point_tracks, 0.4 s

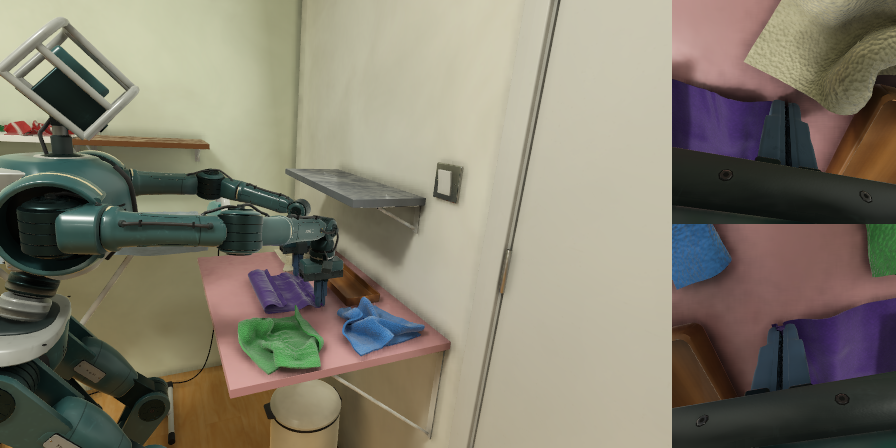R -44 213 1051, -5 97 25, -91 6 -41, 2. L -126 156 1245, -5 96 26, 92 -6 40, 2. Base. Camera 490, 7 -96 -26
0: (320.7, 259.1, 1.021)
1: (322.6, 299.4, 1.055)
2: (315.3, 300.6, 1.047)
10: (297.5, 235.6, 1.214)
11: (299.6, 270.3, 1.249)
12: (293.2, 271.0, 1.241)
base: (0.000, 0.000, 0.000)

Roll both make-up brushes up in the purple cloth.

0: (309.5, 248.8, 1.000)
1: (316.3, 289.1, 1.039)
2: (309.4, 290.9, 1.032)
10: (286.0, 226.5, 1.193)
11: (292.4, 261.2, 1.232)
12: (286.5, 262.5, 1.225)
